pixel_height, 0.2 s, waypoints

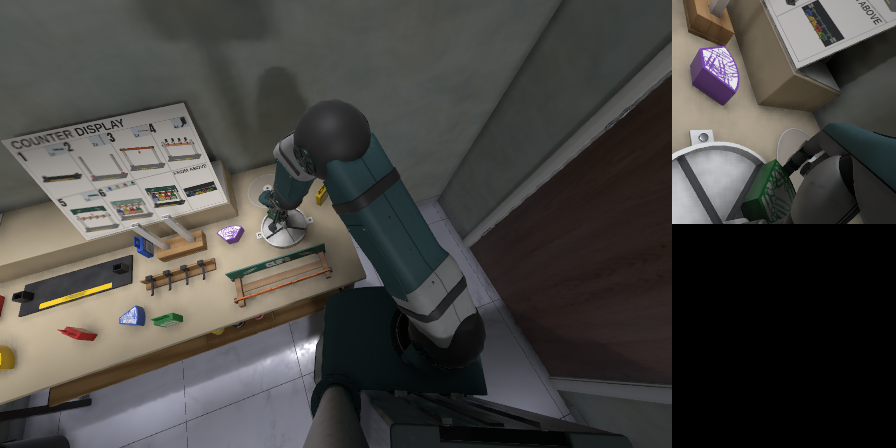R -202 762 454, 9 99 9, -79 2 61, 37, tips 14 11 124, 15 80 125, 6 45 63. Base. Head 2 62. Camera 804, 0 88 47, 100 0 0

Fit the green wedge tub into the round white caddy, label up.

R276210048500500500503t500498500i500502500m500500501 B500500500 E500496
